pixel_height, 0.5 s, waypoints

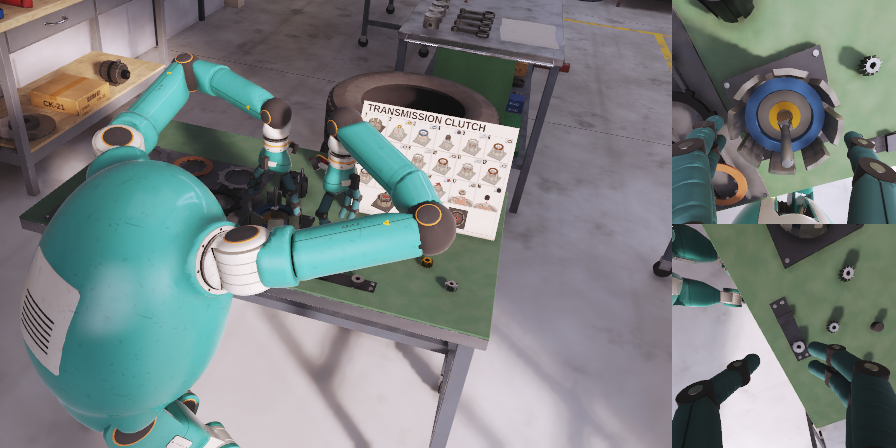R 64 775 1129, 1 100 1, 63 -1 77, 52, tips 0 -35 145, 12 34 146, -12 35 147. L -88 852 1323, 1 100 0, 79 -1 -62, 126, tips 0 76 145, 12 -73 147, -12 -73 147. Base. Camera 945, 5 57 82, 100 -8 0

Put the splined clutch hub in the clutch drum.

R336220171500500500499t500500500i500501500m500500500 L274188119500500500482t500486500i500511500m500511499 B500500500
